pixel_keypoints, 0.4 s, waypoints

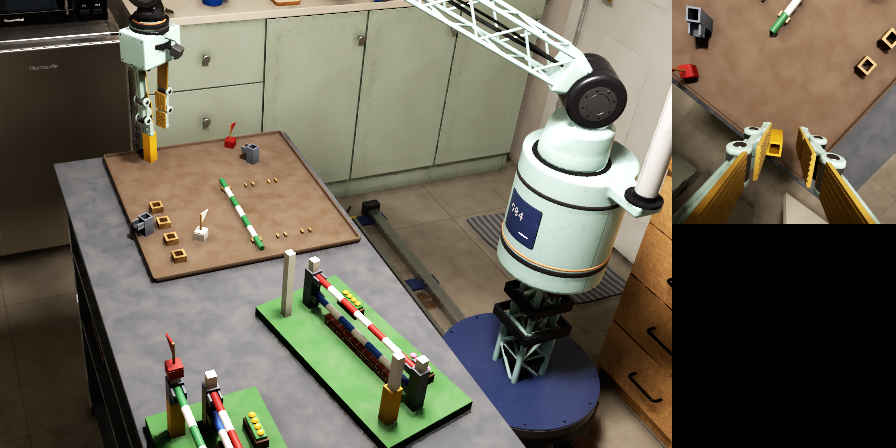R -440 -249 2006, -7 82 57, -55 45 -71, 38. Base. Camera 1122, 9 -81 -58

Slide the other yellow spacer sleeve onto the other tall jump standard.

R312274513322335513305347513 B500500500
